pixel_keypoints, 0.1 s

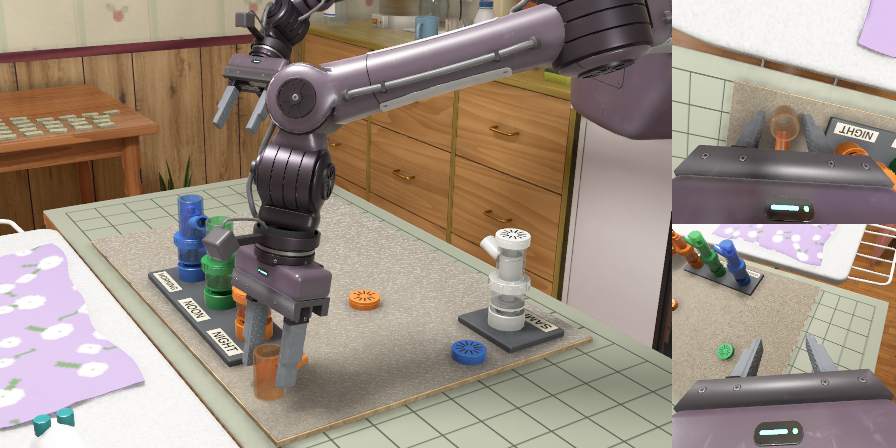R -164 -167 1444, -37 87 -33, -86 -18 48, 58. L -71 150 938, -14 96 24, -63 -27 72, 51. Base. Camera 1371, 1 -94 -35

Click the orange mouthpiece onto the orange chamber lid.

R429260500 L447548500414688500452726500 B500500500
